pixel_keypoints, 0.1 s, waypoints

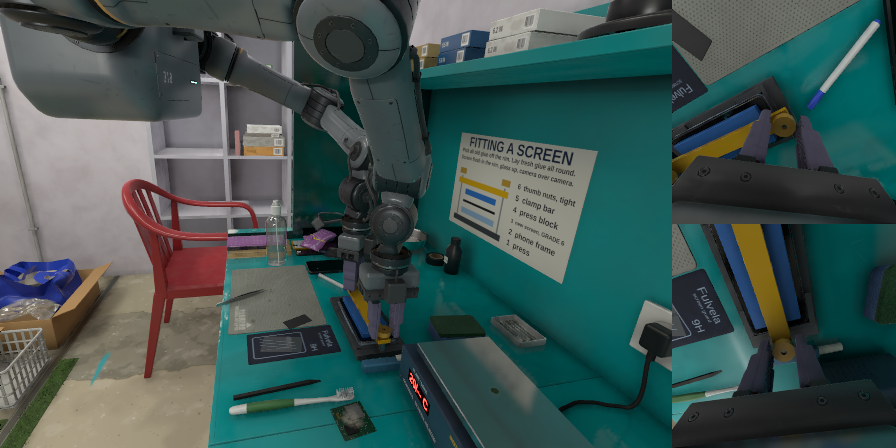R 87 190 648, -4 95 31, 98 -2 18, 29. L 40 131 823, -4 95 31, 39 -27 88, 33. Base. Camera 1185, 4 -95 -31

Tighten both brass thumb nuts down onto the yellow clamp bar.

R552565500542656500551652500 L519510500516580483516586517 B500500500
